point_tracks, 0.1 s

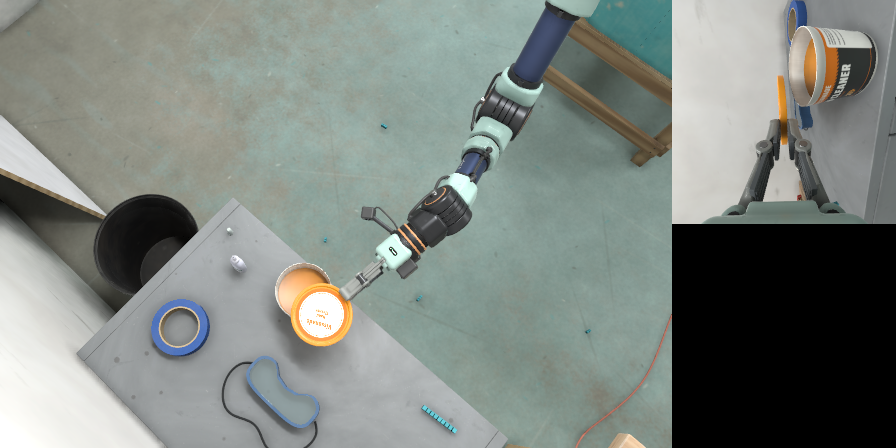R 25 125 1113, -77 64 5, 19 16 97, 9. Base. Camera 1230, 0 -30 -95
0: (398.4, 248.8, 1.107)
1: (347.4, 289.8, 1.099)
2: (350.0, 290.5, 1.127)
base: (0.000, 0.000, 0.000)

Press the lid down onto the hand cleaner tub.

0: (384.5, 234.4, 1.120)
1: (334.2, 274.9, 1.115)
2: (336.2, 275.6, 1.134)
